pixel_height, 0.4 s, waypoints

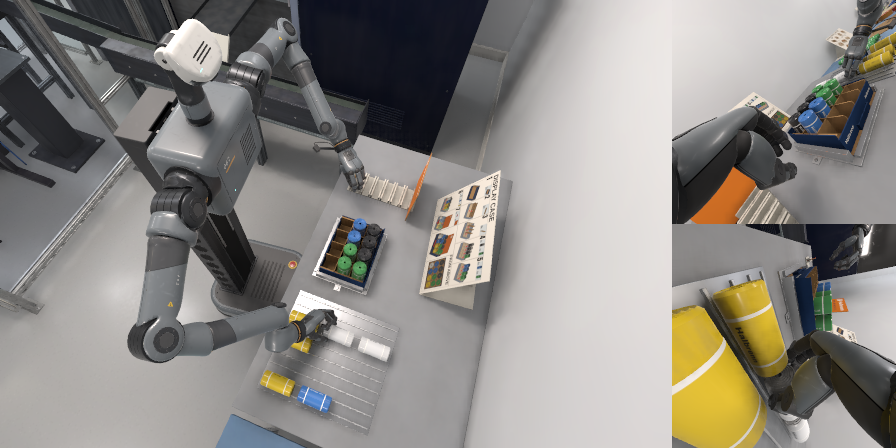R -5 1243 275, 60 76 -24, 37 0 93, 40, tips 16 19 123, 26 76 125, 6 76 124, -13 41 62. L 87 1147 792, 22 91 -36, -46 42 78, 20, tips 17 -29 123, 25 -65 124, 6 -65 124, -13 -40 66. Base. Camera 1275, 2 88 48, 100 -2 0

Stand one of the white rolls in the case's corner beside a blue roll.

R327324077510514492485t504531491i499484496m500486496r500500497 L353185128500501500500t500500500i500500500m500500500r500500500
